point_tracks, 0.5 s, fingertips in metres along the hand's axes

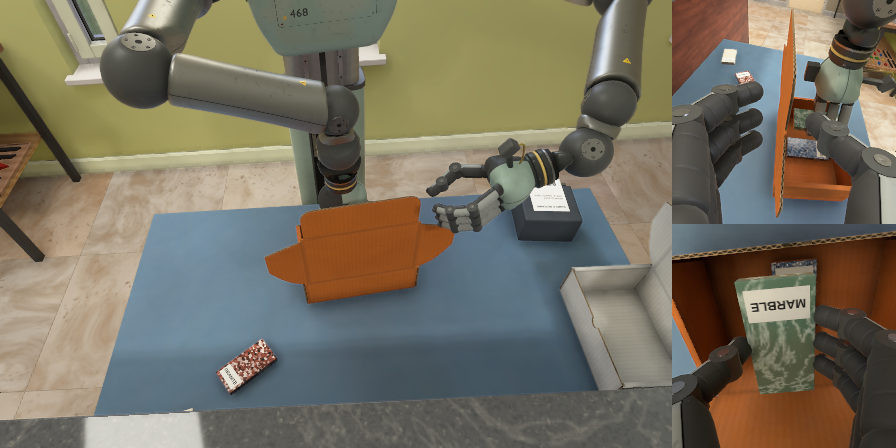R 20 17 947, 7 63 78, 99 -14 3, 49, tips 0 -35 145, 23 31 146, 0 31 147, -23 31 146. L 176 -37 764, -92 32 20, -15 -80 59, 34, tips 0 27 145, 23 -25 147, 0 -25 146, -23 -25 147. Base. Camera 858, -6 -64 -77
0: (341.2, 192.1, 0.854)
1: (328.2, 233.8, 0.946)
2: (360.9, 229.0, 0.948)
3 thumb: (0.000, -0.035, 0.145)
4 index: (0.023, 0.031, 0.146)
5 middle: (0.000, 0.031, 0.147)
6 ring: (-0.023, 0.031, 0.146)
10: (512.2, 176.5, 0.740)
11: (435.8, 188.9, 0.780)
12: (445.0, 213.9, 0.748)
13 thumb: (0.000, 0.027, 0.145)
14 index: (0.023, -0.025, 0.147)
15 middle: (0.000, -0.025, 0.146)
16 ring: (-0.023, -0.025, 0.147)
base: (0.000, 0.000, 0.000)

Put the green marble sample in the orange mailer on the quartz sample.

0: (351.3, 191.1, 0.856)
1: (341.2, 232.4, 0.948)
2: (366.7, 228.6, 0.949)
3 thumb: (0.000, -0.015, 0.139)
4 index: (0.023, 0.021, 0.144)
5 middle: (0.000, 0.020, 0.144)
6 ring: (-0.023, 0.021, 0.144)
10: (511.5, 176.6, 0.740)
11: (435.2, 189.1, 0.781)
12: (444.4, 214.0, 0.749)
